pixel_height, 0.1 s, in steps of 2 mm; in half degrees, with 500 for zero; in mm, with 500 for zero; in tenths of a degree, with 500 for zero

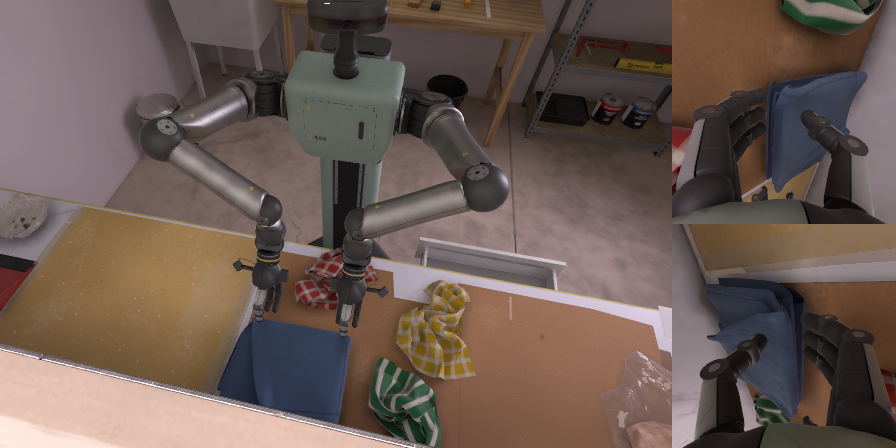R -191 1050 505, -13 82 -56, 18 58 80, 41, tips 0 -29 145, 23 28 147, 0 29 147, -23 30 147. L 30 1047 462, -12 82 -56, -17 -57 -80, 41, tips 0 29 145, 23 -28 147, 0 -29 147, -23 -29 147. Base. Camera 1979, 0 79 61, 100 -1 0

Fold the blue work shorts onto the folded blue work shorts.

R263306472509500498499t500499500i500501500m500499500r500498500 L345321473509500497499t500500500i500500500m500502500r500501500 B500500500
